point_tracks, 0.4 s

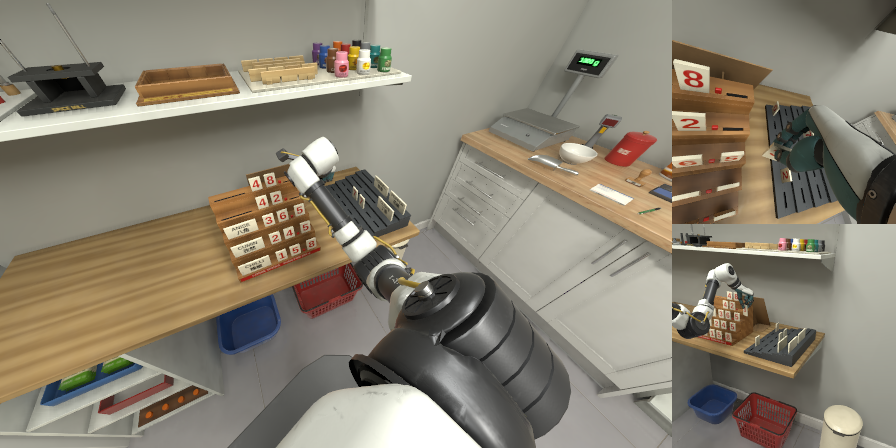R -68 -120 765, -12 65 75, 7 -75 66, 1, tips 14 38 125, 24 53 126, 6 56 125, -10 41 56, -22 42 51. Base. Head -45 46. Camera 686, 0 -70 -72
0: (317.3, 157.3, 0.675)
1: (314.6, 190.0, 0.758)
2: (315.4, 186.0, 0.772)
3: (0.014, 0.038, 0.125)
4: (0.024, 0.053, 0.126)
5: (0.006, 0.056, 0.125)
6: (-0.010, 0.041, 0.056)
7: (-0.022, 0.042, 0.051)
base: (0.000, 0.000, 0.000)
head: (-0.781, 0.798)

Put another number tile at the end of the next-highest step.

0: (296.6, 150.1, 0.684)
1: (296.5, 184.0, 0.763)
2: (295.0, 180.5, 0.775)
3: (0.016, 0.052, 0.120)
4: (0.022, 0.046, 0.123)
5: (0.006, 0.050, 0.122)
6: (-0.011, 0.043, 0.056)
head: (-0.779, 0.798)
